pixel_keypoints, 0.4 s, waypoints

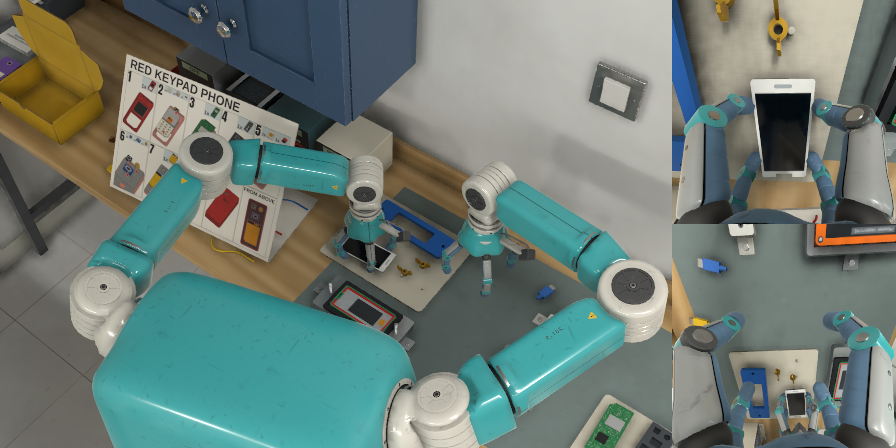R 257 75 1577, 5 62 78, -100 8 -1, 99, tips 0 -56 123, 56 0 123, 0 56 123, -56 0 123. L 61 53 1759, 4 63 78, 16 77 -62, 72, tips 0 42 123, 44 0 123, 0 -43 123, -43 0 123. Base. Camera 1426, -4 -63 -78

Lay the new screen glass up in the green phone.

R647499500673558500609564500t500500500i499500500m500499500r501500500 L527481500531561502525515497t500499499i496500499m500503499r503500499 B500500500
